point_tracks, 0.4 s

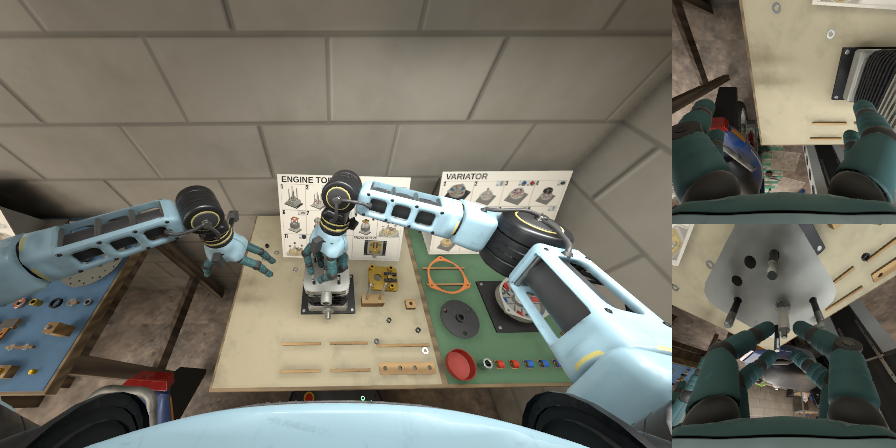R -35 114 547, -22 80 56, 73 52 -45, 18, tips 18 -17 131, 19 17 131, -19 16 131, -19 -16 131. L -245 112 576, 0 63 78, 100 0 0, 112, tips 19 77 124, 19 -77 124, -19 -77 124, -19 77 125. Base. Head 0 52. Camera 1526, 0 -62 -79
0: (330.7, 231.6, 0.479)
1: (315.3, 265.1, 0.555)
2: (326.1, 274.5, 0.538)
3: (0.018, -0.017, 0.131)
4: (0.019, 0.017, 0.131)
5: (-0.019, 0.016, 0.131)
6: (-0.019, -0.016, 0.131)
10: (221.4, 240.2, 0.483)
11: (265.4, 266.6, 0.576)
12: (214.2, 266.5, 0.576)
13: (0.019, 0.077, 0.124)
14: (0.019, -0.077, 0.124)
15: (-0.019, -0.077, 0.124)
16: (-0.019, 0.077, 0.125)
base: (0.000, 0.000, 0.000)
head: (-0.001, 0.901)

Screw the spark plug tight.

0: (316.8, 231.1, 0.479)
1: (321.2, 273.1, 0.541)
2: (332.0, 269.1, 0.547)
3: (0.018, -0.012, 0.131)
4: (0.019, 0.012, 0.131)
5: (-0.019, 0.011, 0.131)
6: (-0.019, -0.019, 0.131)
10: (221.2, 240.2, 0.483)
11: (265.2, 266.7, 0.576)
12: (214.0, 266.5, 0.576)
13: (0.019, 0.078, 0.124)
16: (-0.019, 0.077, 0.124)
